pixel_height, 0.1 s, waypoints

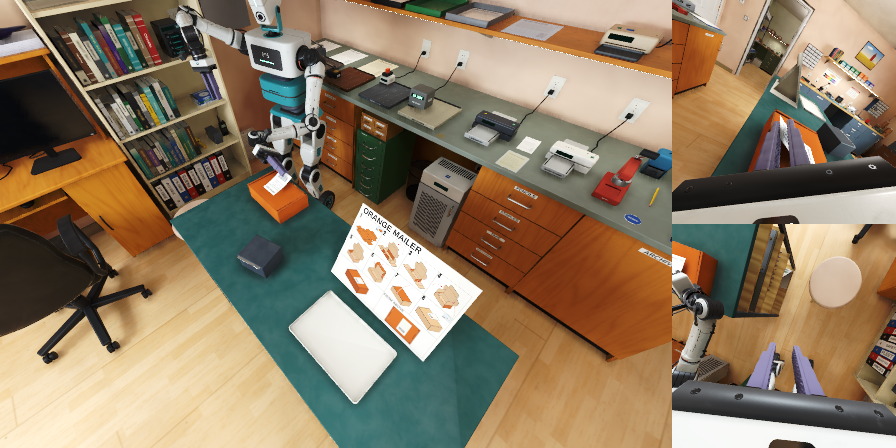R -597 641 1360, 14 98 -16, -81 21 55, 30. L -247 808 976, 61 18 -77, -51 -65 -56, 12. Base. Camera 920, -1 77 64, 100 2 0

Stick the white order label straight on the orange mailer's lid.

R216096280500501500500 L283172114477497525500 B500500500
